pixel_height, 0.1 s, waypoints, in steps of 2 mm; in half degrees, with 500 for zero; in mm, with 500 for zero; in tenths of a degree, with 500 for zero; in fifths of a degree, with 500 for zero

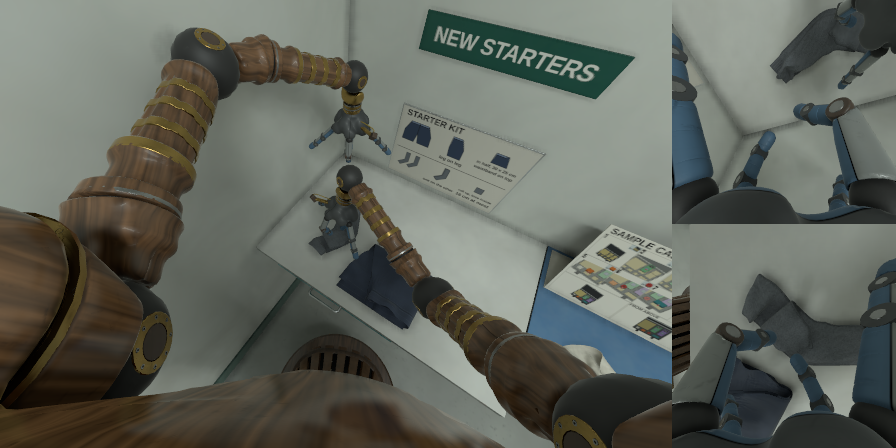R 3 849 496, -14 99 -8, 86 16 49, 36, tips 0 -28 177, 141 0 162, 0 27 177, -140 0 163. L 52 661 731, 0 100 0, -12 0 -99, 46, tips 0 32 179, 146 0 157, 0 -33 179, -146 0 158. Base. Head 10 58. Camera 1735, 0 85 52, 100 0 0

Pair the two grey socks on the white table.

R333230443499500502506t500498501i505500496m500504502r497500497 L349151537500502500501t500500500i500500500m500500500r500500500 B500500500 E499500
